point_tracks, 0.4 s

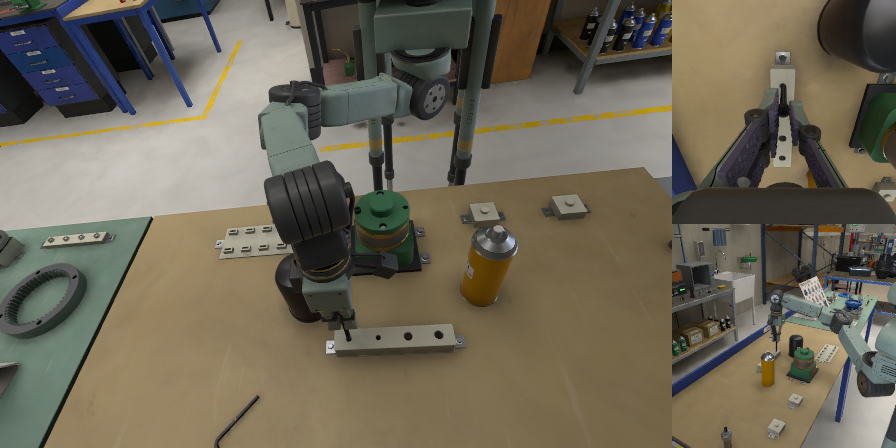R 9 137 517, 15 64 75, 1 -76 65, 10. Base. Camera 600, -15 -65 -75
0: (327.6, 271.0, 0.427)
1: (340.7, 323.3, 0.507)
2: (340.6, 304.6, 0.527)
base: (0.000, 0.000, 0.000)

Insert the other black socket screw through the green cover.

0: (345.8, 238.1, 0.402)
1: (358.8, 294.3, 0.486)
2: (354.0, 282.9, 0.499)
